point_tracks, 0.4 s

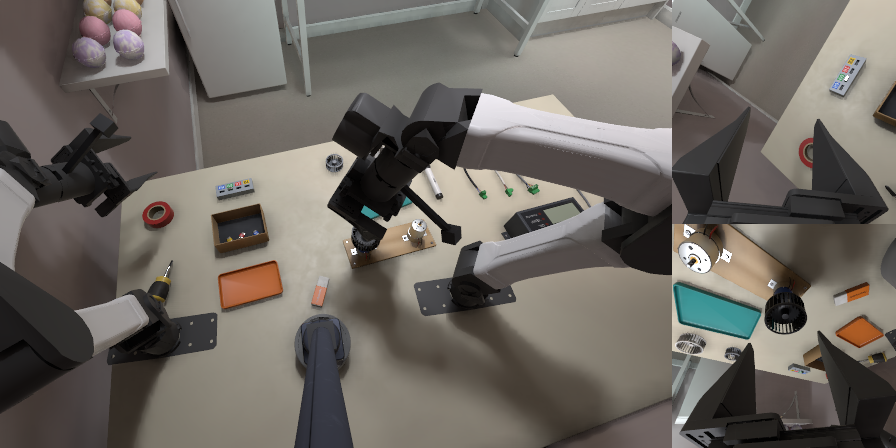R 75 -6 568, -29 33 90, -46 78 -44, 75. L -376 -127 594, 20 -33 92, 54 82 18, 75. Camera 628, 0 -50 -87
0: (409.8, 191.8, 0.461)
1: (386.3, 200.1, 0.589)
2: (365.5, 240.4, 0.547)
10: (76.4, 166.3, 0.483)
11: (153.2, 177.4, 0.602)
12: (120.7, 134.3, 0.586)

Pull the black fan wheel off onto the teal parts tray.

0: (396.9, 206.5, 0.502)
1: (376.7, 210.9, 0.630)
2: (356.9, 249.2, 0.589)
